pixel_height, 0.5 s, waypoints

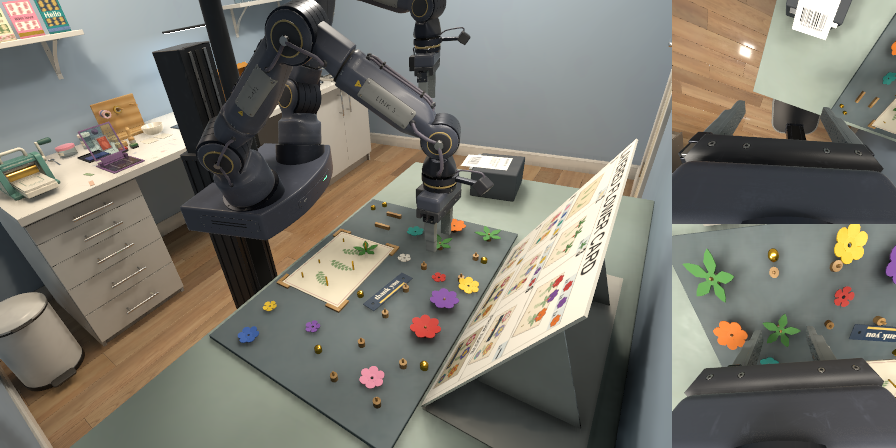R 159 480 668, 0 100 0, -61 0 -79, 62. L 211 294 1045, 0 100 0, -36 0 -93, 110. Base. Camera 522, -7 53 84, 99 13 0

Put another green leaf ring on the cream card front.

R438239034501500500500 L426099228500500500500 B500500500
